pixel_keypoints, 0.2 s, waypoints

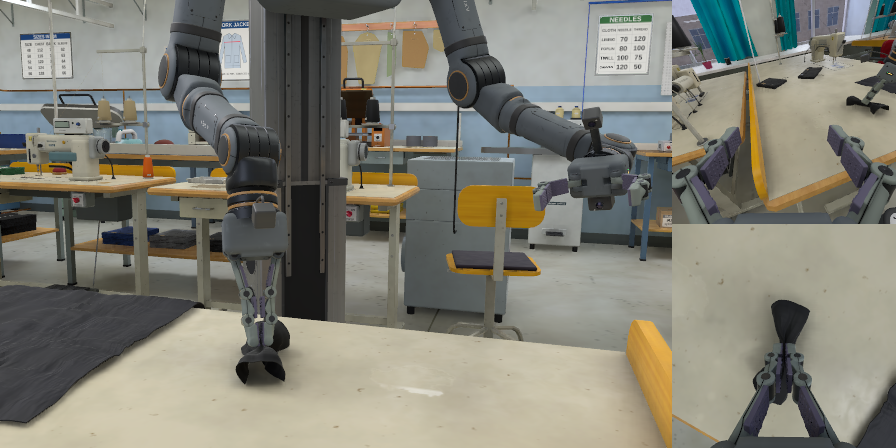R -93 132 762, 8 98 -16, -97 3 -24, 3. L 325 -30 818, -50 33 -80, -84 4 54, 106. Camera 287, 1 -99 -15

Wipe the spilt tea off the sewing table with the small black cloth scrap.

R400524510407667508392668513 L760428500
